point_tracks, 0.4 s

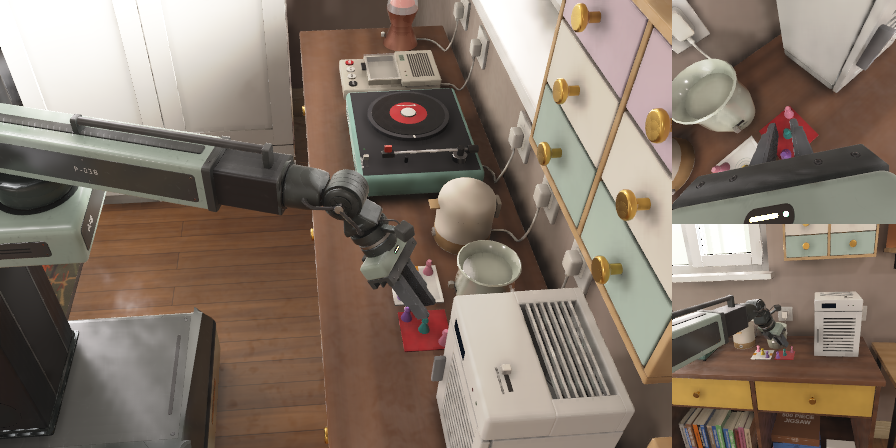R 156 146 1189, 55 75 36, -43 62 -66, 22. Camera 996, -1 -72 -69
0: (387.6, 255.0, 1.145)
1: (426.7, 296.4, 1.202)
2: (418.6, 313.1, 1.175)

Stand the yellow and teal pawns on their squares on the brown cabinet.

0: (364.8, 240.7, 1.147)
1: (417.5, 273.3, 1.200)
2: (401.6, 304.1, 1.149)
